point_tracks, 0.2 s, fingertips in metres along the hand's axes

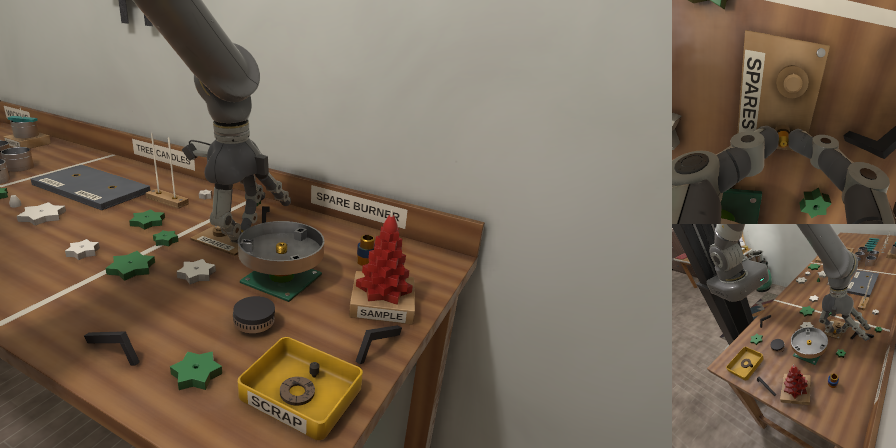R -180 7 905, -2 88 48, 40 -44 81, 7, tips 0 -17 176, 30 122 160, 0 14 178, -30 122 160. Camera 1239, 5 -90 -43
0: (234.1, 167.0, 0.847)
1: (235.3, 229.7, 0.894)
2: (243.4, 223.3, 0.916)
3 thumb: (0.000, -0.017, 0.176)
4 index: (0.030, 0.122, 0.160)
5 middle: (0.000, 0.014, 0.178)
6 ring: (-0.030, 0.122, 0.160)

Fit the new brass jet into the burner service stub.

0: (234.1, 164.4, 0.844)
1: (236.4, 226.6, 0.894)
2: (242.4, 221.9, 0.910)
3 thumb: (0.000, -0.004, 0.170)
4 index: (0.030, 0.114, 0.166)
5 middle: (0.000, -0.008, 0.168)
6 ring: (-0.030, 0.114, 0.166)
